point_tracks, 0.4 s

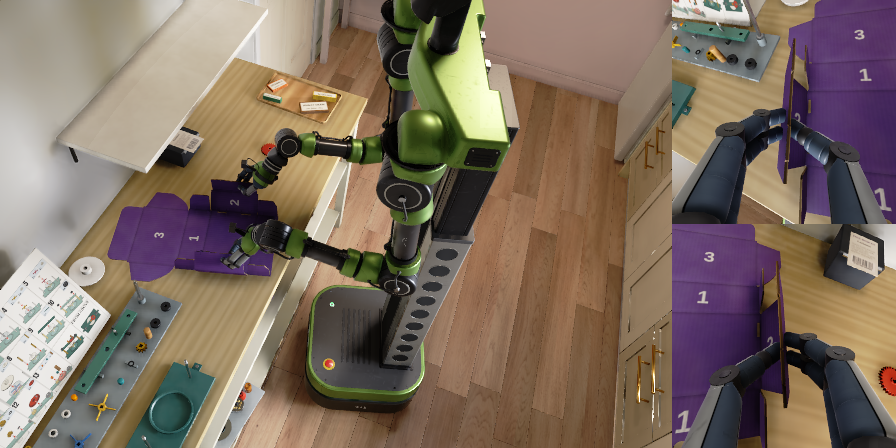R -306 -127 1866, -70 24 68, 5 -92 38, 0, tips 0 -7 144, 12 6 146, -12 7 145. L -318 105 1695, -71 53 46, 1 -65 76, 0, tips 0 8 144, 12 -5 145, -12 -6 146. Base. Camera 2434, 9 -59 -80
0: (263.2, 172.9, 1.784)
1: (240.2, 186.7, 1.862)
2: (241.0, 181.2, 1.870)
3: (0.000, -0.007, 0.144)
4: (0.012, 0.006, 0.146)
5: (-0.012, 0.007, 0.145)
10: (253.3, 237.6, 1.639)
11: (227.4, 256.4, 1.702)
12: (226.3, 261.1, 1.687)
13: (0.000, 0.008, 0.144)
14: (0.012, -0.005, 0.145)
15: (-0.012, -0.006, 0.146)
base: (0.000, 0.000, 0.000)

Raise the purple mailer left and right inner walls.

0: (265.8, 159.9, 1.833)
1: (242.0, 180.3, 1.892)
2: (242.8, 176.0, 1.905)
3: (0.000, 0.019, 0.127)
4: (0.012, -0.016, 0.134)
5: (-0.012, -0.016, 0.133)
10: (250.2, 259.4, 1.609)
11: (225.4, 268.5, 1.689)
12: (224.4, 274.6, 1.679)
13: (0.000, -0.017, 0.129)
14: (0.012, 0.019, 0.131)
15: (-0.012, 0.020, 0.131)
